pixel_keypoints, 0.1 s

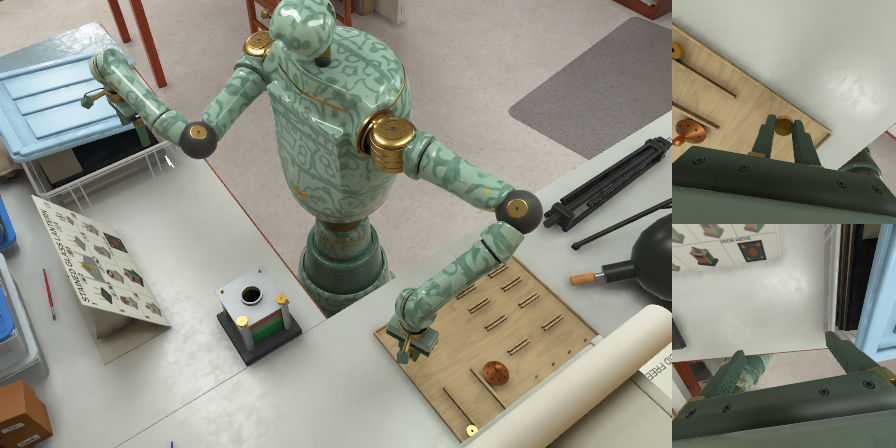R -558 -258 1553, 2 63 77, -66 -57 49, 110. L 178 310 1353, 3 64 77, -83 -42 38, 24. Base. Camera 2142, -2 -64 -77

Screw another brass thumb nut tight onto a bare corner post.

R286308500311377500288343500 L549636498543672494551676503 B500500500
